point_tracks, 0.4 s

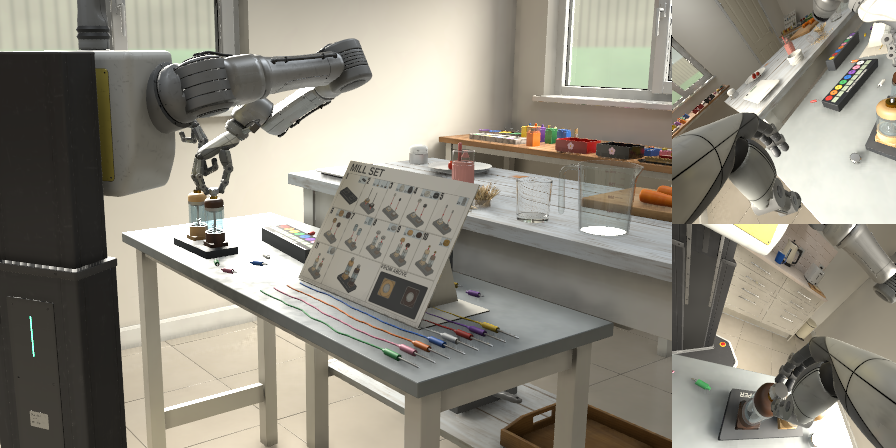R -314 -92 2086, 0 98 21, -98 5 -19, 20, tips 16 33 134, 26 70 136, 7 68 135, -11 47 60. L -441 -205 2370, 1 98 18, -99 3 -15, 61, tips 12 -12 134, 25 -89 135, 7 -89 135, -11 -44 71. Base. Camera 529, 0 -98 -22
0: (211.2, 140.7, 2.061)
1: (220.8, 187.0, 2.090)
2: (205.0, 187.6, 2.082)
3: (0.016, 0.033, 0.134)
4: (0.026, 0.070, 0.136)
5: (0.007, 0.068, 0.135)
6: (-0.011, 0.047, 0.060)
10: (182.3, 111.3, 2.348)
11: (169.9, 153.0, 2.364)
12: (198.0, 152.5, 2.376)
13: (0.012, -0.012, 0.134)
14: (0.025, -0.089, 0.135)
15: (0.007, -0.089, 0.135)
16: (-0.011, -0.044, 0.071)
base: (0.000, 0.000, 0.000)

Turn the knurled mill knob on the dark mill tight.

0: (211.2, 140.7, 2.060)
1: (221.2, 187.1, 2.090)
2: (204.5, 187.7, 2.081)
3: (0.016, 0.031, 0.134)
4: (0.026, 0.071, 0.136)
5: (0.007, 0.069, 0.134)
6: (-0.011, 0.046, 0.060)
